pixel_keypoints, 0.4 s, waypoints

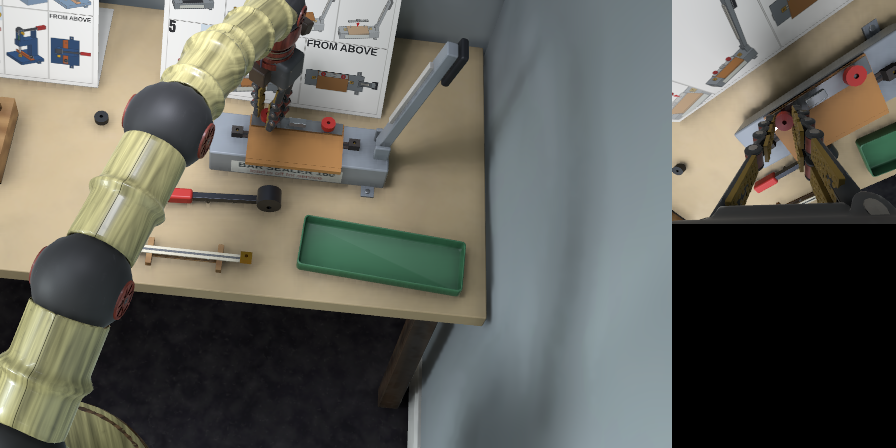R -121 -199 1908, -12 49 86, 82 54 -20, 23. Camera 1665, 11 -49 -86

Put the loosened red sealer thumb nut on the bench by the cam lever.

R433278475424330477434353475
